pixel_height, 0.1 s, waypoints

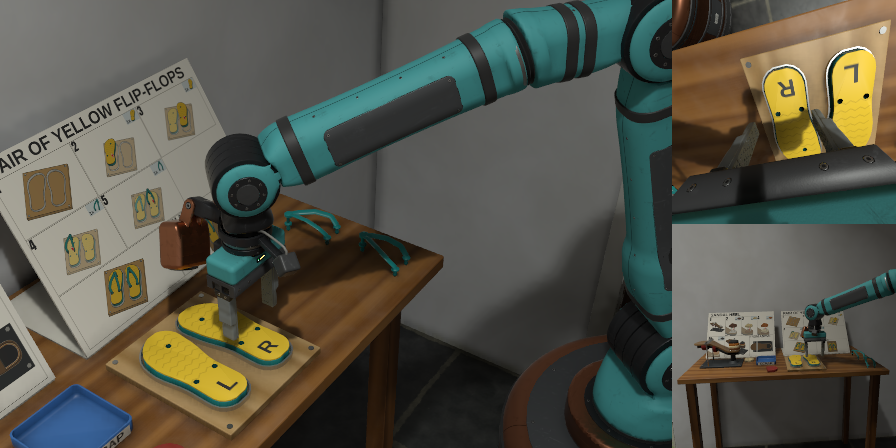R -113 767 907, 0 100 1, -56 1 -83, 75. Camera 827, 0 56 83, 100 -1 0

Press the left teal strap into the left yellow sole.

R318257094499501499500
